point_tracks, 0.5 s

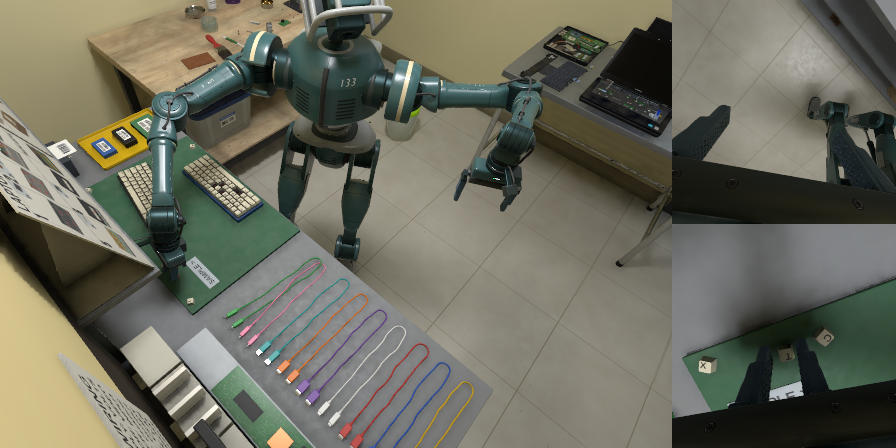R -454 131 1092, -21 67 71, -64 -64 42, 26. L 374 -61 1031, -8 60 80, -97 -23 8, 110. Base. Camera 1825, 8 -60 -80
0: (165.5, 242.7, 1.007)
1: (173.4, 276.5, 1.082)
2: (165.7, 264.9, 1.101)
10: (497.8, 166.6, 0.935)
11: (454.3, 193.9, 1.036)
12: (504.4, 205.4, 1.025)
base: (0.000, 0.000, 0.000)

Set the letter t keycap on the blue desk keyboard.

0: (166.9, 245.9, 1.018)
1: (174.5, 279.2, 1.093)
2: (166.9, 267.6, 1.113)
10: (497.8, 166.7, 0.935)
11: (454.3, 193.9, 1.036)
12: (504.4, 205.4, 1.025)
